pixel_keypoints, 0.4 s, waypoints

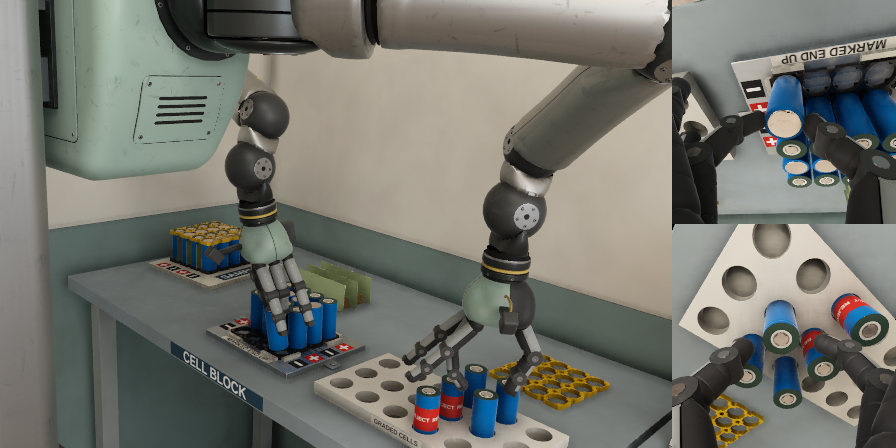R 199 207 922, -9 96 25, -100 -10 1, 47, tips 0 -33 145, 23 101 131, 0 31 147, -23 102 129. L -100 132 1129, 13 94 31, -49 -21 85, 26, tips 0 23 145, 23 -77 146, 0 -21 146, -23 -77 146. Base. Camera 511, 5 -97 -25

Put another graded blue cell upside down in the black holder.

R662606499672737499625729499t500500500i500503497m500499500r500500500 L427522505436621500445629511t500488496i500501500m500518493r500501500 B500500500
